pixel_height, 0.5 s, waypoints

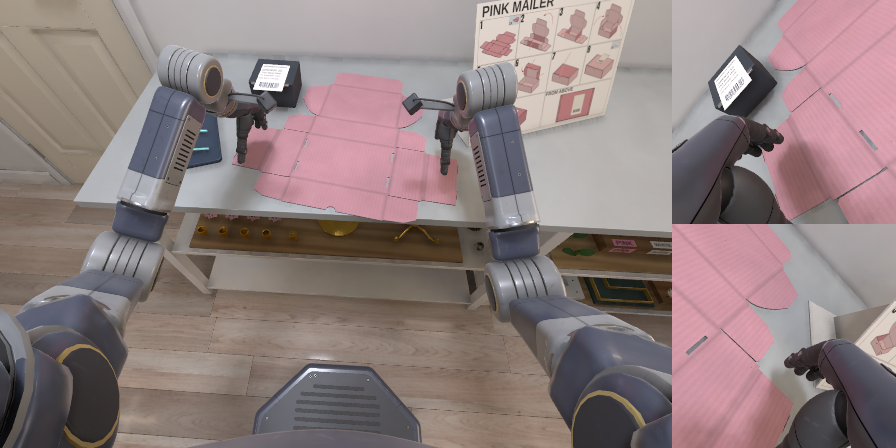R 238 496 503, 9 99 -9, 13 8 99, 96, tips 15 -12 123, 21 106 124, 4 106 125, -13 107 122, -28 104 102. L -186 480 519, -8 100 -5, -24 -7 -97, 96, tips 15 12 123, 21 -106 124, 4 -106 125, -13 -107 122, -28 -104 102. Base. Camera 564, 0 85 53, 100 0 0

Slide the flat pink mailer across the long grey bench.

R436160026500500499500t500500500 L262127040499510505500 B500500500
